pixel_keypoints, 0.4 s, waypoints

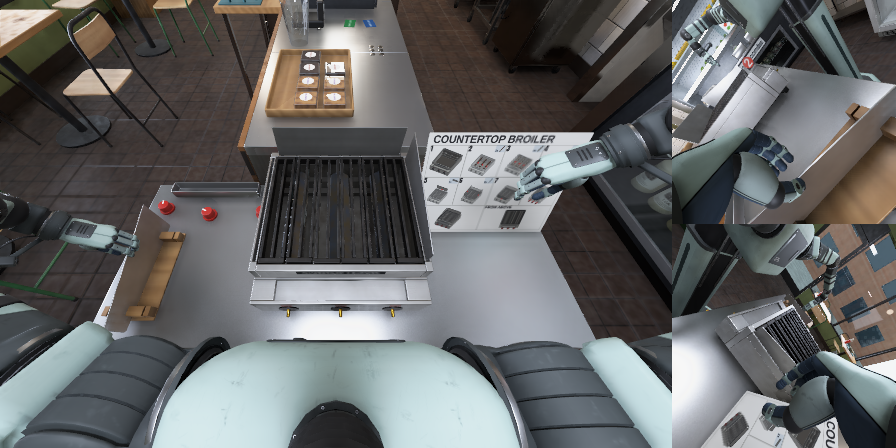R 374 -55 435, 0 41 91, -100 1 0, 13, tips 13 22 104, 13 57 106, 5 37 63, -8 34 55. L -540 72 570, 1 49 87, -100 0 1, 22, tips 13 -22 104, 18 -57 105, 3 -56 105, -10 -57 102. Base. Head 0 60. Camera 1388, 0 -49 -87

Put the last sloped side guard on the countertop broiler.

R755392500700457500680457500t500500500i500500500m500500500r500500500 L259522572293551560311550560t500500500m500500500 B500500500
